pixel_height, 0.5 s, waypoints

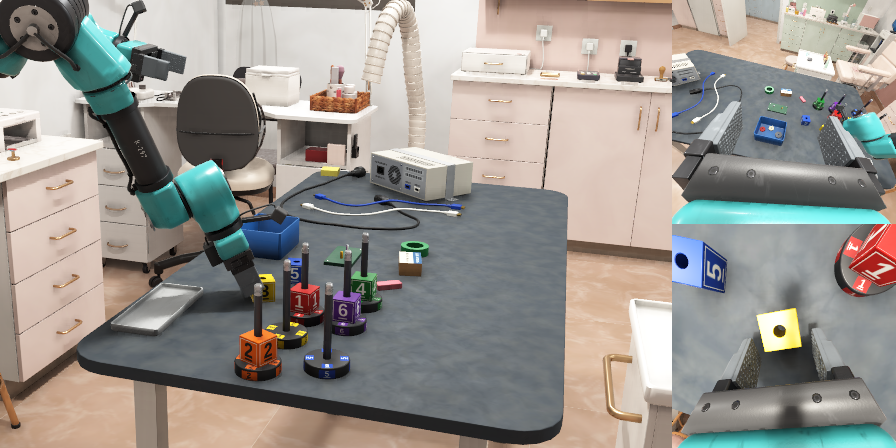R -142 525 1388, 39 91 10, 25 -1 -97, 64. L -333 180 1697, 97 22 -14, -14 2 -99, 94. Camera 563, 1 29 96, 100 -3 0

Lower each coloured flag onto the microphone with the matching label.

R250287023500500500492
